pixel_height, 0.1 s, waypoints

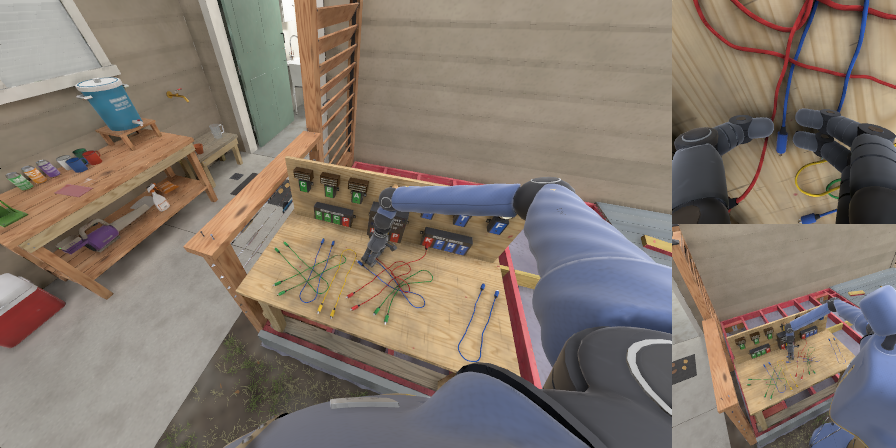R 183 902 634, -3 100 -2, -68 -3 -73, 24, tips 0 -24 159, 15 23 160, -15 22 160. Camera 913, 0 72 69, 100 0 0

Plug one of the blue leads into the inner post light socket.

R372256014500500500500t500499500i500500500m500500500
